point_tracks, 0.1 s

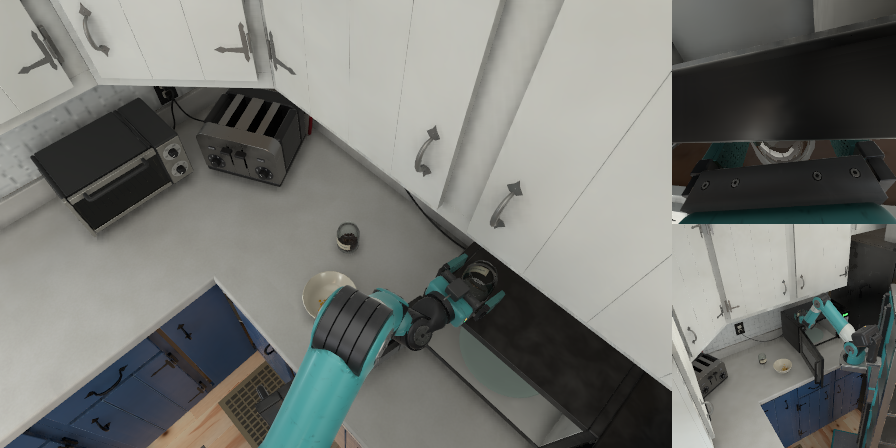R 294 115 940, 81 -45 37, -58 -68 45, 94. Camera 1205, -2 -54 -84
0: (434.6, 308.8, 0.895)
1: (497.1, 299.3, 0.914)
2: (457.4, 259.0, 0.965)

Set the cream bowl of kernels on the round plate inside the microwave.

0: (433.0, 309.8, 0.892)
1: (495.7, 300.3, 0.912)
2: (455.9, 259.8, 0.963)
